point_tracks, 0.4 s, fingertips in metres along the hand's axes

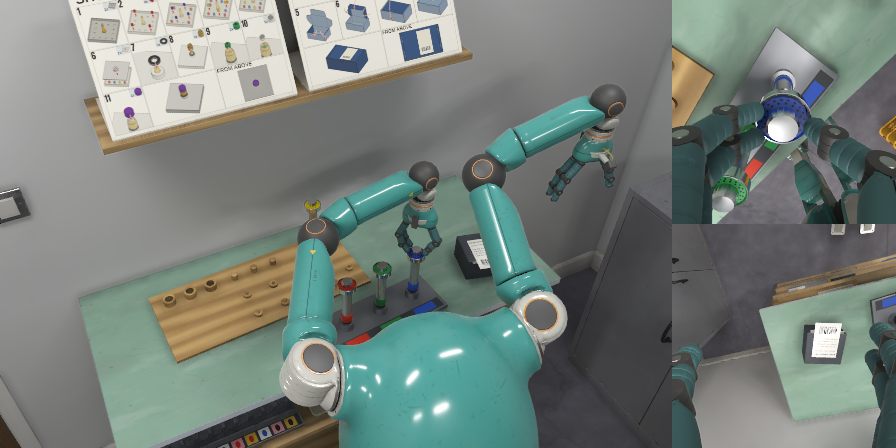R 576 -86 1541, 1 74 67, -96 18 -19, 126, tips 0 -75 146, 12 74 147, -12 74 147. L 210 61 1698, 2 74 67, 89 29 -34, 30, tips 0 24 146, 12 -24 147, -12 -23 147. Base. Camera 1376, -1 -74 -67
0: (593.3, 144.5, 1.460)
1: (607.8, 181.2, 1.554)
2: (552.2, 191.9, 1.527)
3 thumb: (0.000, -0.075, 0.146)
4 index: (0.012, 0.074, 0.147)
5 middle: (-0.012, 0.074, 0.147)
10: (419.5, 211.7, 1.617)
11: (425.4, 249.5, 1.689)
12: (407.2, 243.5, 1.707)
13 thumb: (0.000, 0.024, 0.146)
14 index: (0.012, -0.024, 0.147)
15 middle: (-0.012, -0.023, 0.147)
base: (0.000, 0.000, 0.000)

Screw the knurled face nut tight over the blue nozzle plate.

0: (593.3, 144.5, 1.460)
1: (607.9, 181.2, 1.554)
2: (552.2, 191.9, 1.527)
10: (419.5, 211.3, 1.618)
11: (424.8, 243.5, 1.706)
12: (407.4, 248.9, 1.692)
15 middle: (-0.012, -0.022, 0.147)
